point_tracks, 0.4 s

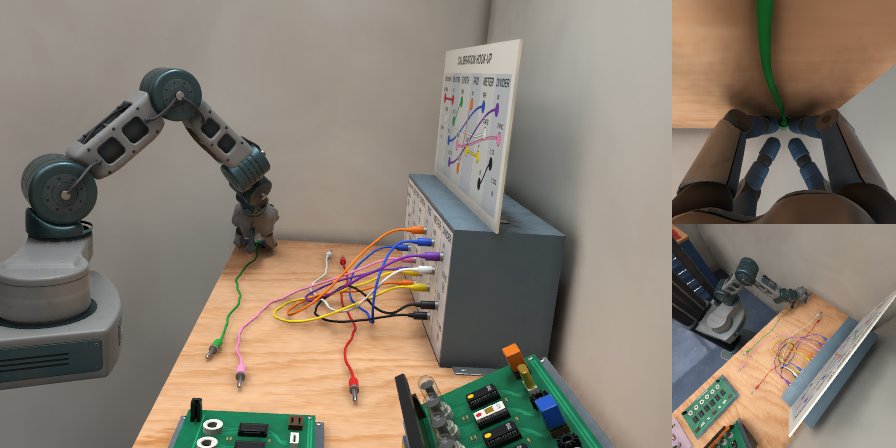R -198 32 1621, -5 46 89, -68 -67 30, 23, tips 0 -21 157, 21 0 157, 0 21 157, -20 0 158. Base. Camera 447, 6 -97 -23
0: (253.7, 213.6, 1.515)
1: (262.4, 241.5, 1.615)
2: (251.4, 230.1, 1.628)
3: (0.000, -0.021, 0.157)
4: (0.021, 0.000, 0.157)
5: (0.000, 0.021, 0.157)
6: (-0.020, 0.000, 0.158)
base: (0.000, 0.000, 0.000)

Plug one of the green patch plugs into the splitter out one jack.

0: (253.6, 214.3, 1.516)
1: (259.2, 239.1, 1.619)
2: (254.2, 233.8, 1.625)
3: (0.000, -0.006, 0.149)
4: (-0.002, 0.000, 0.144)
5: (0.000, -0.002, 0.145)
6: (0.003, 0.000, 0.144)
